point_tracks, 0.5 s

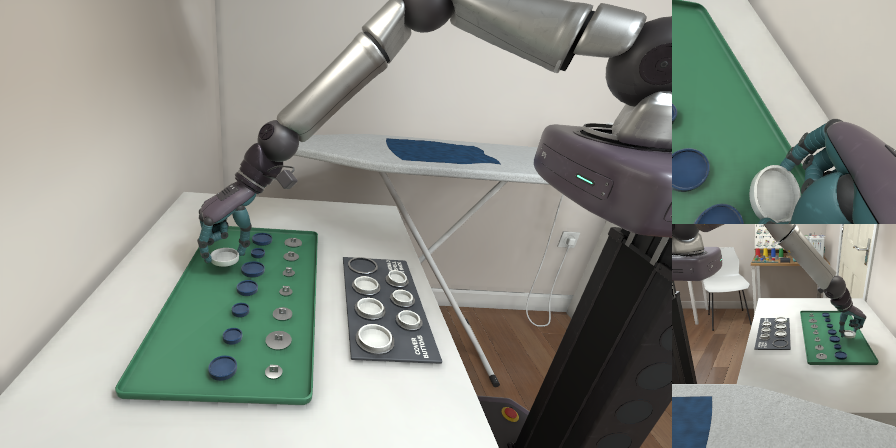R -214 55 732, -9 90 43, -85 16 -50, 30, tips 15 16 124, 15 78 126, 6 44 66, -10 40 58, -21 40 53. Camera 433, 8 -89 -44
0: (221.1, 193.7, 0.680)
1: (236.6, 249.1, 0.745)
2: (210.6, 254.4, 0.719)
3: (0.015, 0.016, 0.124)
4: (0.015, 0.078, 0.126)
5: (0.006, 0.044, 0.066)
6: (-0.010, 0.040, 0.058)
7: (-0.021, 0.040, 0.053)

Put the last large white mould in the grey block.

0: (296.1, 179.0, 0.695)
1: (303.1, 236.4, 0.752)
2: (286.7, 239.7, 0.734)
3: (0.016, 0.024, 0.123)
4: (0.016, 0.069, 0.125)
5: (0.006, 0.044, 0.063)
6: (-0.010, 0.041, 0.057)
7: (-0.021, 0.041, 0.052)
